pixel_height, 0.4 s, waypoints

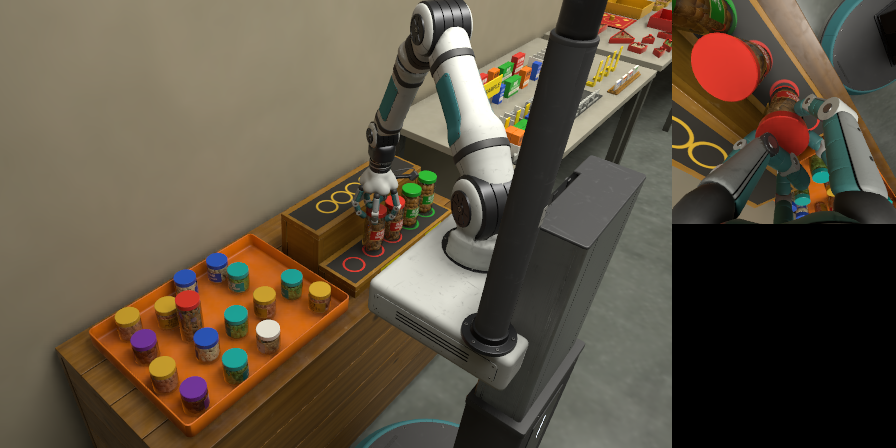R 146 960 1310, 0 100 0, -70 0 -72, 48, tips 0 28 100, 33 -13 148, 21 27 147, -21 27 146, -34 -13 149. Base. Camera 1141, 2 61 79, 100 -4 0

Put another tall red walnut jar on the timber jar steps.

R375216166500497501485t500500501i483506493m495493497r504493497l518506493 B500500500
